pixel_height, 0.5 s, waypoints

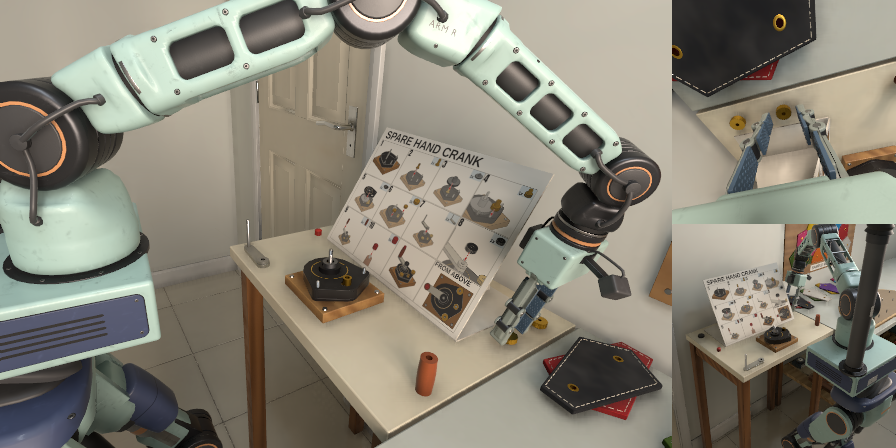R 304 382 522, -14 97 21, -84 0 -55, 44. Base. Camera 416, 2 39 92, 100 -5 0

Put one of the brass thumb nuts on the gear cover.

R511327026500500500460 B499500500
